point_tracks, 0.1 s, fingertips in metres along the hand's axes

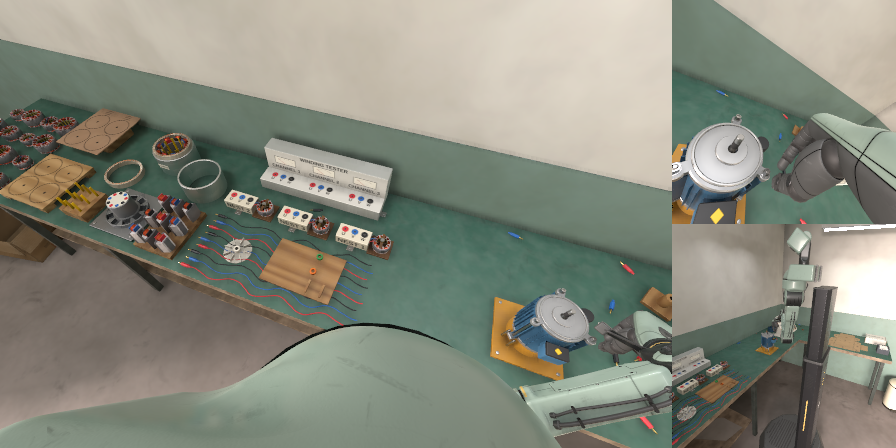R 620 267 679, 5 55 84, 77 -55 31, 0, tips 19 42 149, 22 70 150, 8 52 90, -13 48 80. Base. Head 19 54. Camera 923, 0 -58 -81
0: (652.8, 327.2, 0.579)
1: (606.3, 343.7, 0.676)
2: (610.7, 337.7, 0.682)
3 thumb: (0.019, 0.042, 0.149)
4 index: (0.022, 0.070, 0.150)
5 middle: (0.008, 0.052, 0.090)
6 ring: (-0.013, 0.048, 0.080)
base: (0.000, 0.000, 0.000)
head: (0.336, 0.950)

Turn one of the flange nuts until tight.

0: (652.5, 324.2, 0.578)
1: (606.1, 341.2, 0.676)
2: (610.6, 335.4, 0.682)
3 thumb: (0.020, 0.042, 0.149)
4 index: (0.021, 0.070, 0.150)
5 middle: (0.007, 0.052, 0.090)
head: (0.333, 0.950)
